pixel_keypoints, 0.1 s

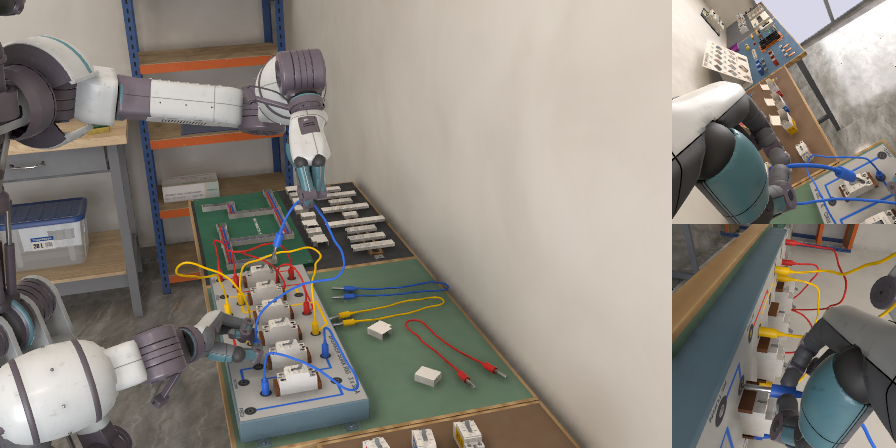R -143 234 1405, 87 25 41, -25 -50 83, 0, tips 24 44 132, 28 71 134, 9 56 79. L -50 -32 1300, 3 94 35, -24 -33 91, 0, tips 25 -50 132, 28 -64 134, 9 -56 79. Base. Camera 843, -4 -92 -38

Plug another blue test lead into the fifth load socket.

R368664502427686502425676502t505521489i503481488m500499501 L468375500470469502472476498t503480488i504519487m500500500 B500500500
